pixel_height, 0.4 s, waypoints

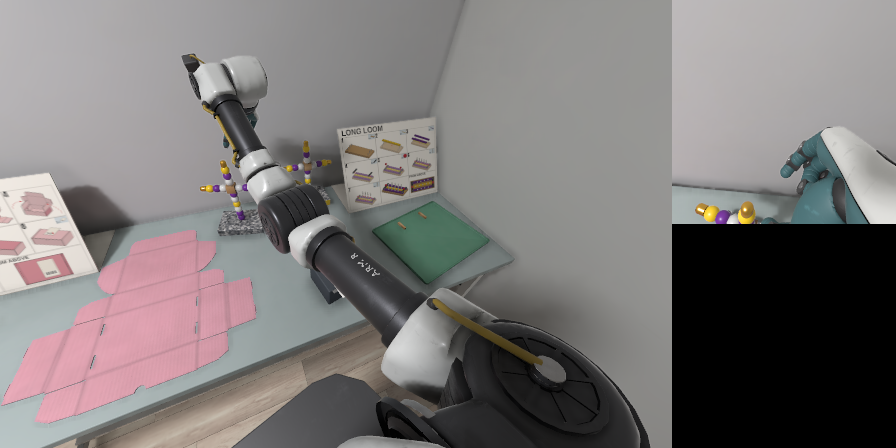R -289 289 625, -45 89 -5, -11 0 99, 28, tips 15 17 124, 15 76 126, 7 44 74, -9 40 66, -21 39 60. Base. Head -35 41. Camera 628, 3 70 71, 100 -4 0

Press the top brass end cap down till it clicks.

R232122381500500500499t500500500i500500500m500500500r500500500l500500500 B500500500 E500500
